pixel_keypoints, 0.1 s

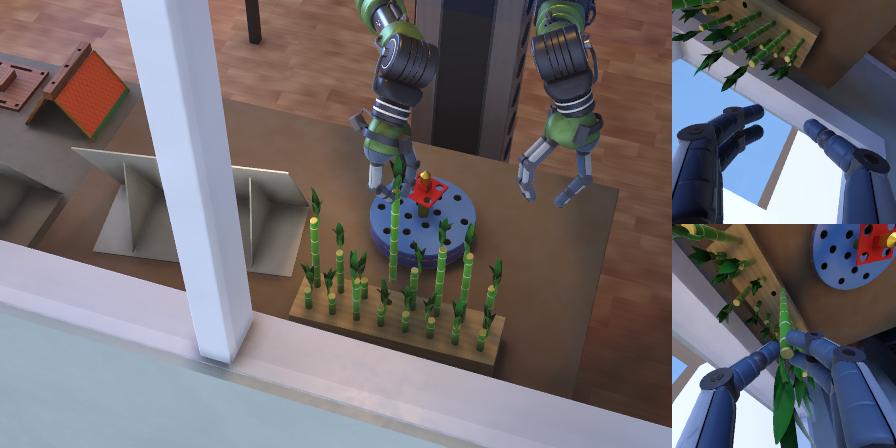R 100 -56 1702, 14 73 67, 69 -56 47, 5, tips 0 -12 146, 12 10 147, -12 11 147. L 345 -49 1639, -31 89 34, 94 24 23, 40, tips 0 29 145, 12 -28 147, -12 -28 147. Base. Camera 1602, -2 -65 -76

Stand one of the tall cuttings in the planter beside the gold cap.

R555332510558420511566410509t500502499i500498499m500499499 L735353500723460500691447500t500500500i500501500m500501500 B500500500
